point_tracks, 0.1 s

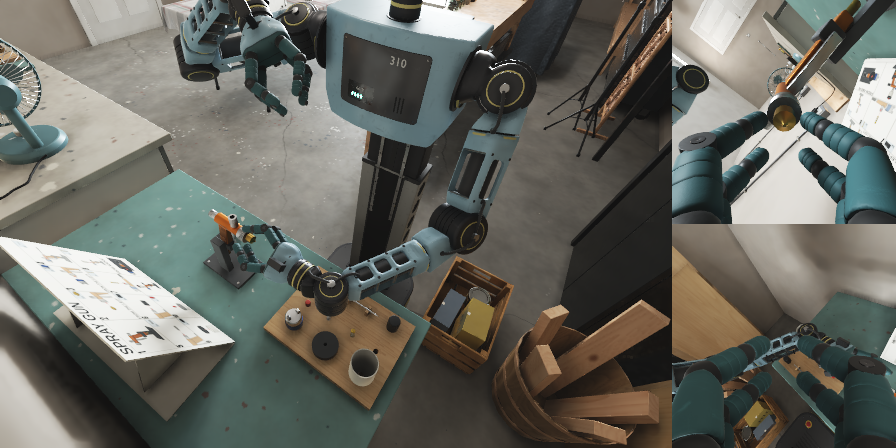R -79 -207 519, 39 92 -9, -91 39 14, 22, tips 19 -19 131, 19 19 131, -19 19 131, -19 -19 131. L -189 34 682, -82 -46 35, -47 88 5, 27, tips 19 21 131, 19 -22 131, -19 -21 131, -19 21 131. Base. Camera 1559, 4 -66 -75
0: (260.5, 33.9, 0.529)
1: (298.5, 91.4, 0.516)
2: (275.8, 102.9, 0.522)
3: (0.019, -0.019, 0.131)
4: (0.019, 0.019, 0.131)
5: (-0.019, 0.019, 0.131)
6: (-0.019, -0.019, 0.131)
10: (290.0, 266.8, 0.640)
11: (242.5, 248.1, 0.684)
12: (252.4, 229.2, 0.681)
13: (0.019, 0.021, 0.131)
14: (0.019, -0.022, 0.131)
15: (-0.019, -0.021, 0.131)
16: (-0.019, 0.021, 0.131)
base: (0.000, 0.000, 0.000)

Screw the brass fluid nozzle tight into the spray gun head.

0: (260.5, 33.8, 0.529)
1: (298.4, 91.4, 0.516)
2: (275.9, 102.8, 0.522)
4: (0.019, 0.019, 0.132)
5: (-0.019, 0.019, 0.132)
6: (-0.019, -0.019, 0.132)
10: (288.5, 271.0, 0.644)
11: (245.4, 250.9, 0.698)
12: (246.9, 234.4, 0.673)
14: (0.019, -0.021, 0.131)
